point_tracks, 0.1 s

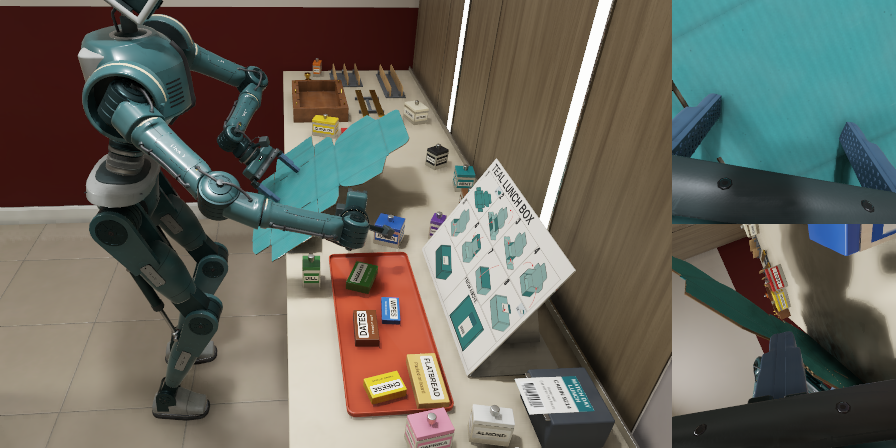R 48 -58 1408, 5 -37 93, -13 92 37, 0. L -152 -122 1667, 75 60 27, -46 77 -45, 110. Base. Camera 1678, 2 -83 -56
0: (353.2, 216.9, 1.296)
1: (354.5, 196.4, 1.404)
2: (353.4, 203.8, 1.412)
10: (253.1, 157.1, 1.634)
11: (273.7, 198.5, 1.638)
12: (295.1, 166.8, 1.696)
base: (0.000, 0.000, 0.000)

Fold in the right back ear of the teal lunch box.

0: (353.2, 209.5, 1.330)
1: (354.5, 190.1, 1.438)
2: (353.4, 197.4, 1.446)
10: (255.1, 159.3, 1.637)
11: (275.9, 200.5, 1.642)
12: (296.9, 168.5, 1.700)
